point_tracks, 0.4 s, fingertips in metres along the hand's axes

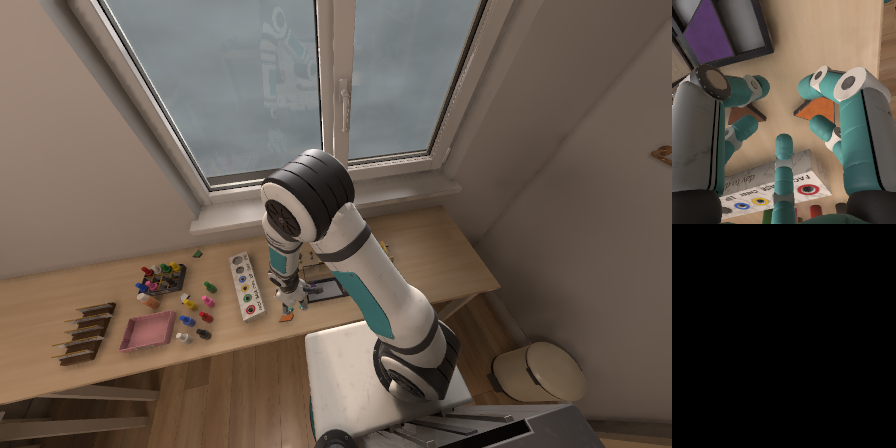R -155 290 852, -1 60 80, -85 42 -33, 51, tips 0 -33 147, 31 -10 146, 20 27 147, -20 27 147, -32 -10 146. Base. Camera 907, 0 -63 -77
0: (289.5, 287.5, 0.756)
1: (302.5, 294.4, 0.864)
2: (285.7, 304.3, 0.840)
3 thumb: (0.000, -0.033, 0.147)
4 index: (0.031, -0.010, 0.146)
5 middle: (0.020, 0.027, 0.147)
6 ring: (-0.020, 0.027, 0.147)
7 little: (-0.032, -0.010, 0.146)
base: (0.000, 0.000, 0.000)

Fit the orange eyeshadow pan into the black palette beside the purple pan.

0: (284.8, 291.4, 0.748)
1: (294.3, 294.9, 0.863)
2: (285.6, 312.7, 0.822)
3 thumb: (0.000, -0.034, 0.147)
5 middle: (0.019, 0.027, 0.147)
7 little: (-0.032, -0.011, 0.146)
